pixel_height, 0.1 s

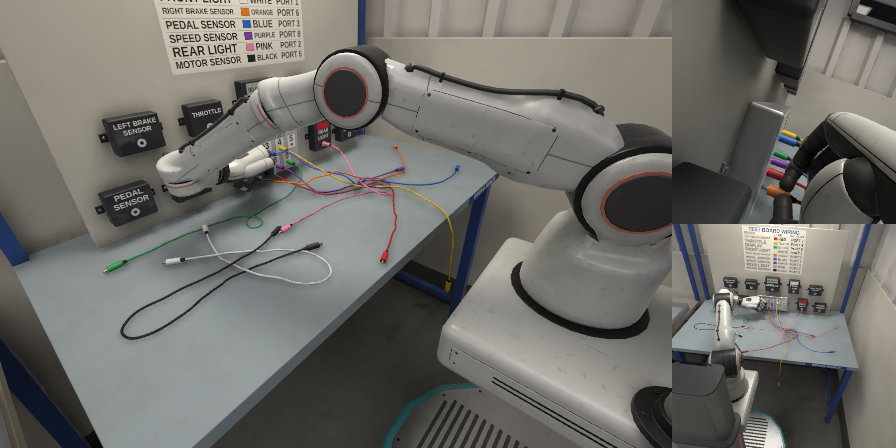R -230 374 880, 10 79 61, 59 -54 60, 0, tips 25 53 154, 26 79 157, 9 64 89, -14 62 79, -32 60 72. Base. Camera 422, -1 52 86, 100 2 0

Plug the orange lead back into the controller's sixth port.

R258178049500500500500t504518491i504482490m500500500r500500500l501499499 B500500500
